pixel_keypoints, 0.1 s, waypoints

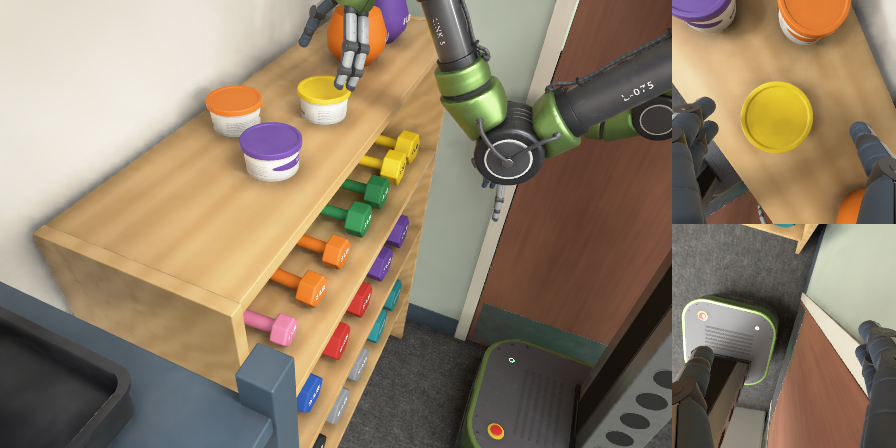R 444 -71 1409, -5 75 66, 10 -66 75, 126, tips 0 -75 146, 12 74 147, -12 74 147. L -17 -263 787, -37 74 56, -49 -67 56, 121, tips 0 70 146, 12 -68 147, -12 -68 147. Camera 1672, 2 -75 -66

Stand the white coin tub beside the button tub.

R665410500658486500651439500 L517150510469232506509293511t500500500i500500500m500500500
